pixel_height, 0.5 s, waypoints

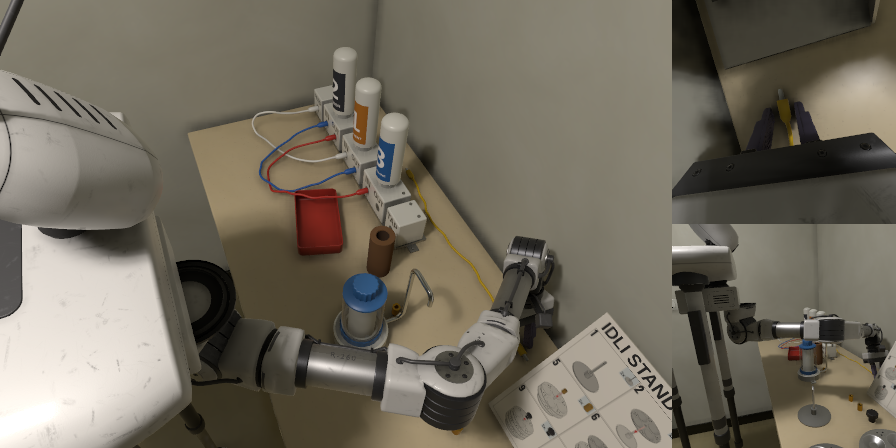R 403 953 471, 13 92 -36, -94 0 -34, 29. Base. Camera 968, 1 77 64, 100 -2 0

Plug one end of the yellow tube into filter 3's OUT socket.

R519344014500500500471 B500500500
